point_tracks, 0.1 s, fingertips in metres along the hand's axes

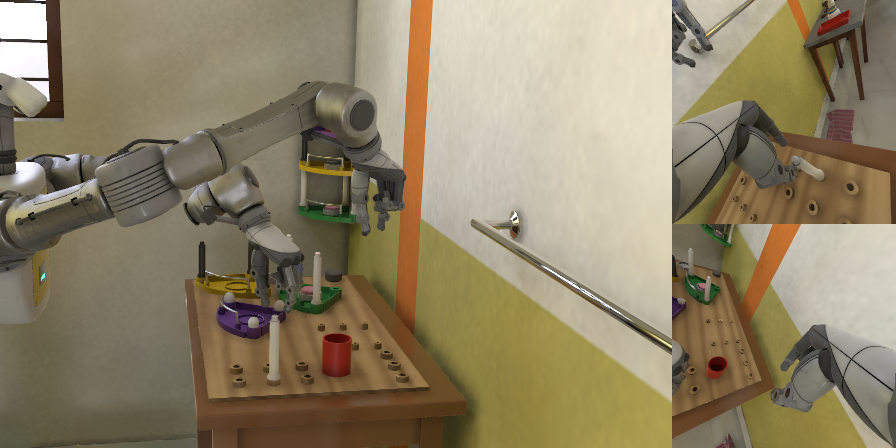R 65 1 1478, -3 97 22, 62 -15 77, 17, tips 15 27 134, 17 75 135, 7 47 80, -11 43 71. L -112 146 1580, -2 98 21, -84 -13 53, 21, tips 14 -25 134, 16 -77 136, 7 -47 80, -11 -43 71. Base. Camera 663, 3 -98 -22
0: (375.6, 155.0, 1.452)
1: (366.1, 225.0, 1.464)
2: (378.8, 221.8, 1.493)
3 thumb: (0.015, 0.027, 0.134)
4 index: (0.017, 0.075, 0.135)
5 middle: (0.007, 0.047, 0.080)
6 ring: (-0.011, 0.043, 0.071)
10: (275.3, 238.7, 1.554)
11: (266.4, 299.5, 1.590)
12: (283.8, 303.4, 1.569)
13 thumb: (0.014, -0.025, 0.134)
14 index: (0.016, -0.077, 0.136)
15 middle: (0.007, -0.047, 0.080)
16 ring: (-0.011, -0.043, 0.071)
base: (0.000, 0.000, 0.000)

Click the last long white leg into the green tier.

0: (375.6, 154.9, 1.454)
1: (366.3, 224.8, 1.467)
2: (378.7, 221.6, 1.495)
3 thumb: (0.015, 0.028, 0.134)
4 index: (0.017, 0.074, 0.135)
6 ring: (-0.011, 0.044, 0.070)
10: (275.0, 238.5, 1.556)
11: (266.1, 299.3, 1.592)
12: (283.5, 303.2, 1.571)
13 thumb: (0.015, -0.025, 0.134)
14 index: (0.016, -0.076, 0.136)
15 middle: (0.007, -0.047, 0.079)
16 ring: (-0.011, -0.043, 0.070)
